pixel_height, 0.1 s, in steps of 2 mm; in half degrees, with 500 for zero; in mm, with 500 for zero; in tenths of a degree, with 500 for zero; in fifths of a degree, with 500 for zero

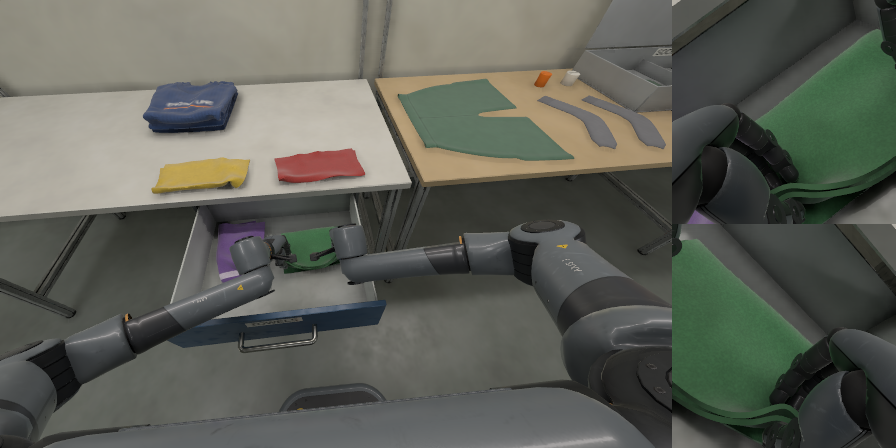R 13 679 415, 9 99 -5, -18 7 98, 17, tips 17 31 123, 25 63 125, 6 66 125, -14 66 122. L -156 681 387, 13 99 -6, 5 -6 -100, 16, tips 17 -31 123, 25 -63 125, 6 -64 125, -14 -65 122. Base. Head -5 52. Camera 1366, 0 79 61, 100 0 0

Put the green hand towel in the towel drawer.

R339253344500500500518t500491501i501509500m500505500r500505499 L284260343500500500520t501510501i501491500m500492500r499494499 B500500500
